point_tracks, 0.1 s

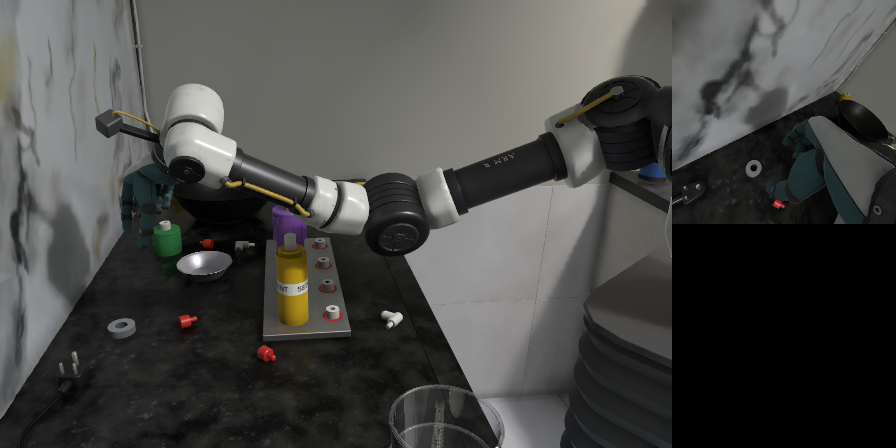R -306 10 845, -24 94 22, -58 -32 74, 39, tips 15 10 124, 15 83 125, 6 44 74, -10 40 66, -21 39 59. Base. Camera 503, 0 -93 -37
0: (146.7, 153.0, 0.818)
1: (140.2, 236.5, 0.823)
2: (128.0, 223.5, 0.867)
3: (0.015, 0.010, 0.124)
4: (0.015, 0.083, 0.125)
5: (0.006, 0.044, 0.074)
6: (-0.010, 0.040, 0.066)
7: (-0.021, 0.039, 0.059)
base: (0.000, 0.000, 0.000)

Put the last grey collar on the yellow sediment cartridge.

0: (155.4, 193.9, 0.845)
1: (138.4, 273.4, 0.845)
2: (131.8, 257.9, 0.894)
3: (0.015, 0.009, 0.124)
5: (0.006, 0.043, 0.074)
